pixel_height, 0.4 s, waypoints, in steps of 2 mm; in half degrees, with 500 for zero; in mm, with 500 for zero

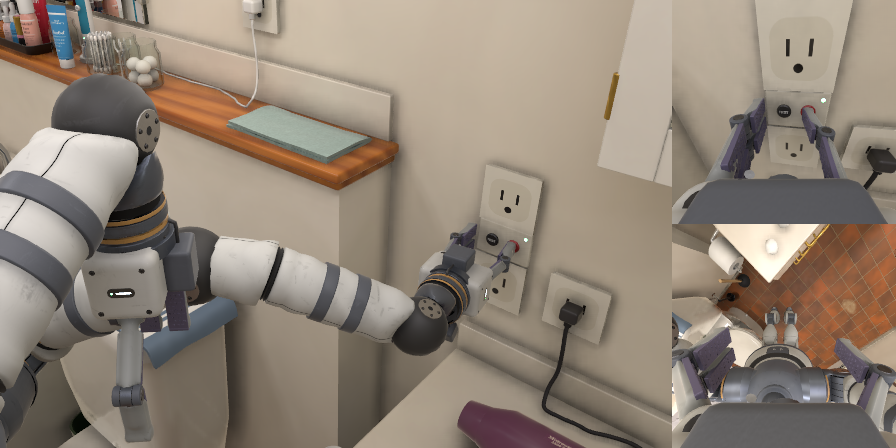R -155 393 414, 0 100 0, 8 0 -100, 120. L 219 494 788, 53 5 85, 85 0 -53, 48. Camera 1573, 0 50 87, 100 0 0

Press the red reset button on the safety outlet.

R154376590500500500500 L484247540500500499501
